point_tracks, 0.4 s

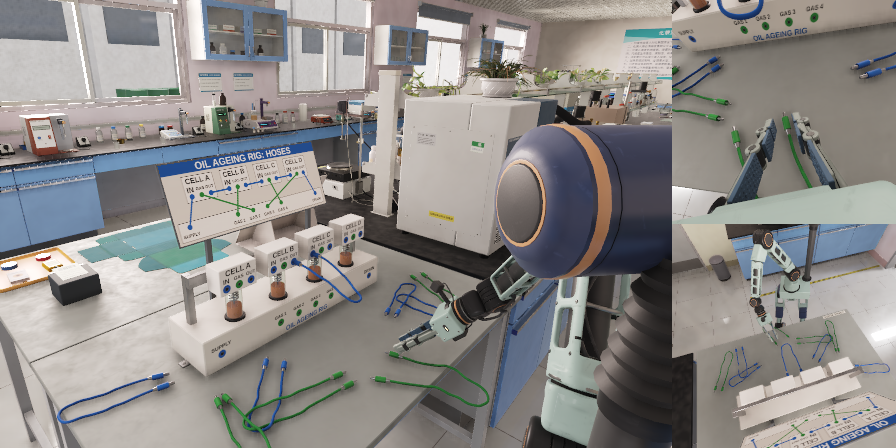R 180 310 1112, -64 54 55, 46 -30 84, 30. Base. Camera 727, 2 -94 -34
0: (439.4, 322.6, 1.046)
1: (400.7, 346.7, 1.091)
2: (407.0, 336.4, 1.133)
base: (0.000, 0.000, 0.000)

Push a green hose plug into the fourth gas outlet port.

0: (435.3, 331.8, 1.063)
1: (397.3, 355.4, 1.106)
2: (403.2, 344.8, 1.149)
